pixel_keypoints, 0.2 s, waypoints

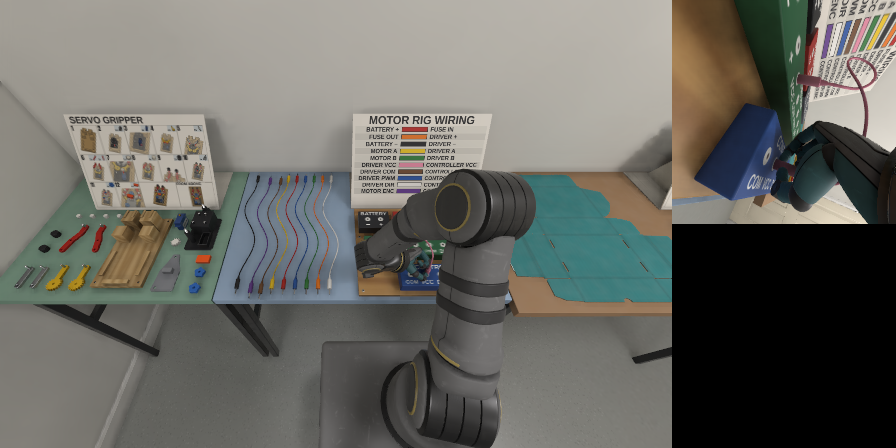R 247 133 726, 68 69 26, 49 -68 54, 1, tips 11 29 90, 15 47 93, 6 38 53. Base. Head 0 52. Camera 702, 0 -62 -79

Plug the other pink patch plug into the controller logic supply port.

R562530498589579498592566505t500499500i500501500m500500499 B500500500
